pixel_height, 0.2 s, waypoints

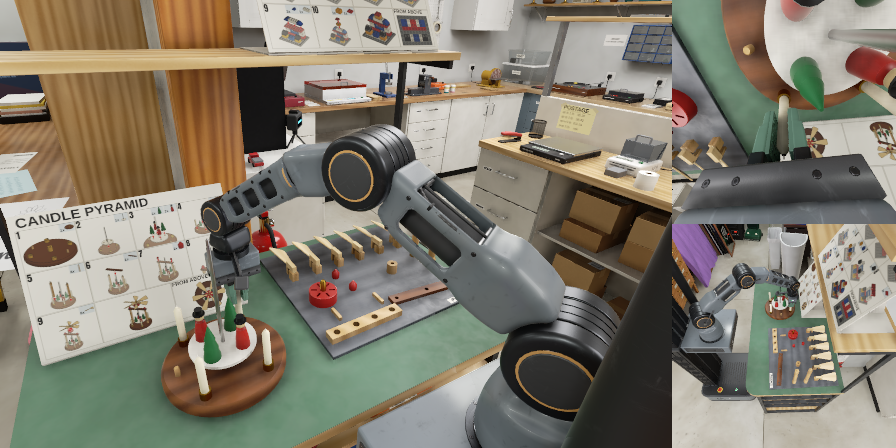R -199 514 650, 0 100 -1, -84 0 -55, 13. Base. Camera 622, 1 47 88, 100 -2 0

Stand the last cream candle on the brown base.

R236294103500500500495
